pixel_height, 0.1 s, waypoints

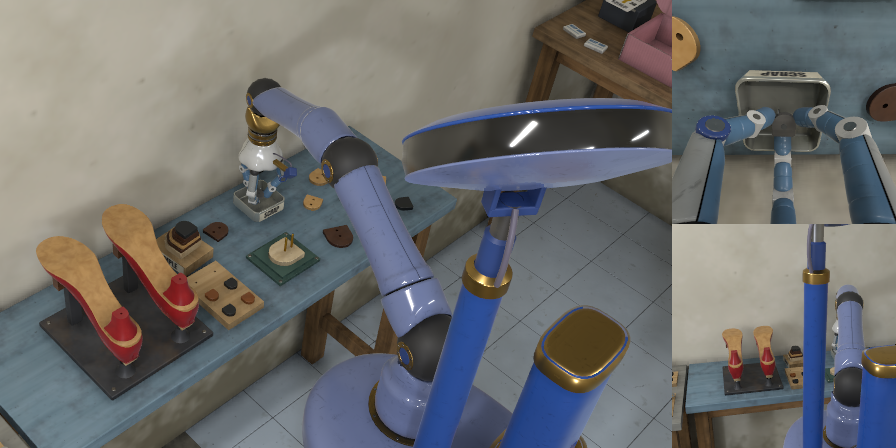R -14 1335 1525, 0 100 -1, -96 0 -27, 19, tips 0 -18 146, 16 10 146, -14 6 146. Base. Camera 1373, 8 68 73, 99 -12 0

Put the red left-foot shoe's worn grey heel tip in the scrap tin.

R257191039500500500504t500498499i501501499m498501499 B500500501
